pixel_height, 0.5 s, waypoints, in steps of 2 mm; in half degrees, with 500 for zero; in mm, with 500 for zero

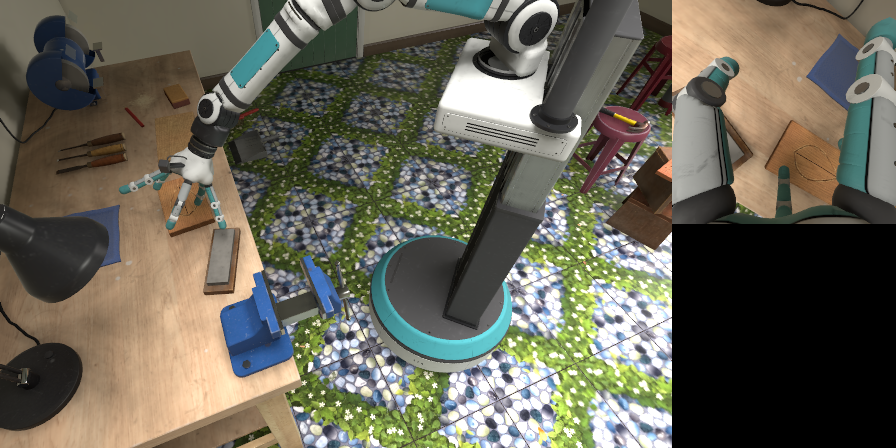R -385 684 616, -51 75 -41, -24 34 91, 156, tips 0 -86 146, 111 -36 131, 51 70 146, -51 70 146, -112 -36 130. Camera 1699, 0 77 63, 100 0 0

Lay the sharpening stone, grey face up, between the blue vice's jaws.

R211221498486490440500t500500500i503499497m500500500r500500500l500500499
